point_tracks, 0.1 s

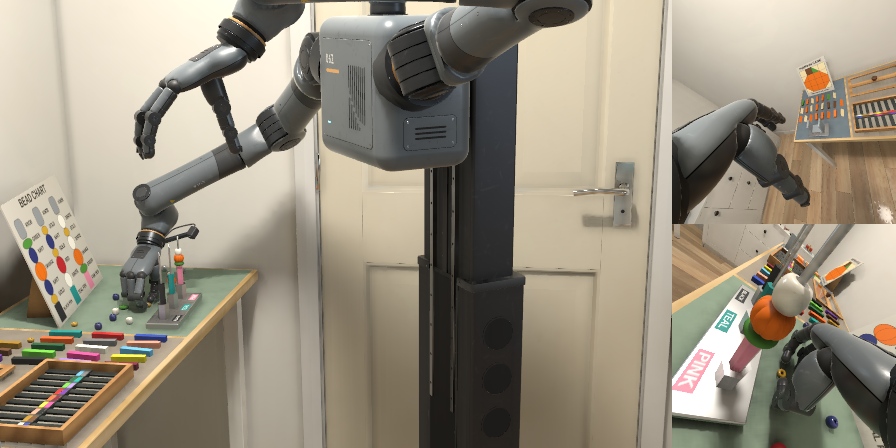R -423 183 2003, 2 99 17, -35 17 -92, 11, tips 17 27 107, 26 66 109, 6 44 75, -13 40 66. L -188 -102 1164, -4 97 22, 93 -5 37, 96, tips 17 13 122, 29 -106 123, 6 -107 125, -18 -107 121. Base. Camera 639, -2 -97 -23
0: (141.9, 252.2, 1.982)
1: (148.5, 303.3, 2.018)
2: (140.9, 306.8, 1.989)
3: (0.017, 0.027, 0.107)
4: (0.026, 0.066, 0.109)
5: (0.006, 0.044, 0.075)
6: (-0.013, 0.040, 0.066)
10: (189.5, 49.8, 1.137)
11: (232.7, 143.5, 1.186)
12: (144.2, 144.9, 1.142)
13: (0.017, 0.013, 0.122)
14: (0.029, -0.106, 0.123)
15: (0.006, -0.107, 0.125)
16: (-0.018, -0.107, 0.121)
base: (0.000, 0.000, 0.000)

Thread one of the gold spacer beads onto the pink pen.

0: (142.0, 253.6, 1.983)
1: (148.6, 304.6, 2.018)
2: (140.9, 308.2, 1.989)
5: (0.006, 0.044, 0.074)
6: (-0.013, 0.040, 0.065)
10: (189.5, 49.7, 1.137)
11: (232.7, 143.3, 1.185)
12: (144.2, 144.8, 1.142)
